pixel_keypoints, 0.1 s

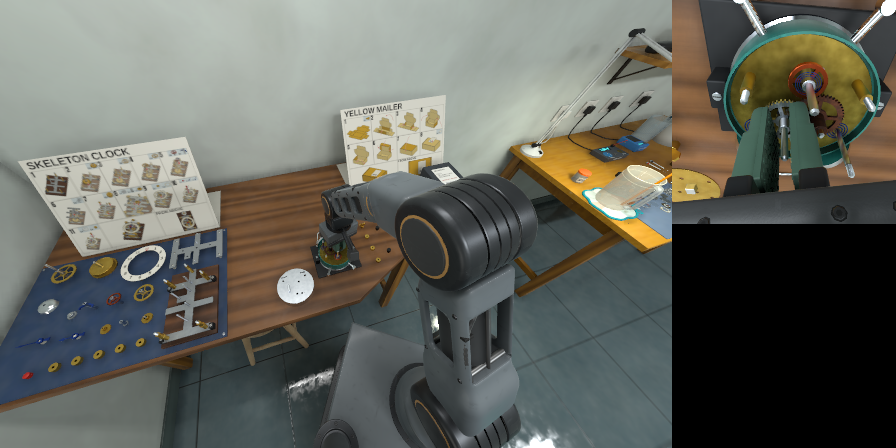R 6 61 693, -1 61 79, -85 41 -33, 12. Base. Head 17 52. Camera 643, 0 -61 -79

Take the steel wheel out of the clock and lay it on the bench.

R502491501503526498497531504 B500500500
